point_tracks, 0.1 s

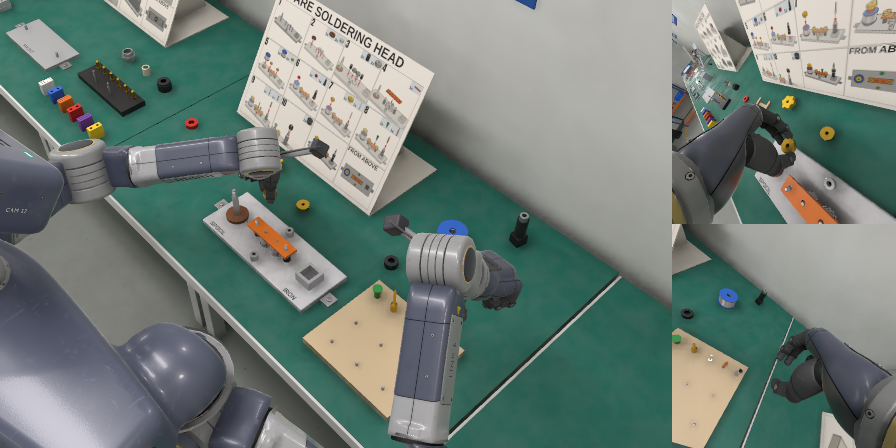R 198 118 1109, 0 67 74, 74 -50 45, 30, tips 15 24 124, 24 69 125, 6 69 125, -10 40 66, -22 39 59. L -125 -62 1438, 1 66 75, 19 73 -65, 18, tips 15 -30 124, 25 -63 125, 6 -62 125, -10 -43 56, -22 -42 51. Base. Camera 1097, 0 -67 -74
0: (483.7, 251.3, 1.019)
1: (460.3, 314.2, 1.097)
2: (483.1, 295.3, 1.120)
3: (0.015, 0.024, 0.124)
4: (0.024, 0.069, 0.125)
5: (0.006, 0.069, 0.125)
6: (-0.010, 0.040, 0.066)
7: (-0.022, 0.039, 0.059)
10: (262.8, 142.3, 1.348)
11: (269.4, 197.0, 1.426)
12: (266.8, 182.8, 1.450)
13: (0.015, -0.030, 0.124)
14: (0.025, -0.063, 0.125)
15: (0.006, -0.062, 0.125)
16: (-0.010, -0.043, 0.056)
17: (-0.022, -0.042, 0.051)
base: (0.000, 0.000, 0.000)

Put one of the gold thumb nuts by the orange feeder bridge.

0: (483.7, 251.4, 1.019)
1: (460.2, 314.3, 1.097)
2: (483.2, 295.3, 1.120)
3: (0.014, 0.024, 0.124)
4: (0.024, 0.070, 0.125)
5: (0.006, 0.070, 0.125)
10: (259.5, 146.9, 1.332)
11: (266.6, 198.7, 1.415)
12: (261.9, 190.7, 1.429)
13: (0.017, -0.043, 0.120)
14: (0.023, -0.054, 0.123)
15: (0.006, -0.057, 0.123)
16: (-0.011, -0.044, 0.055)
17: (-0.021, -0.041, 0.051)
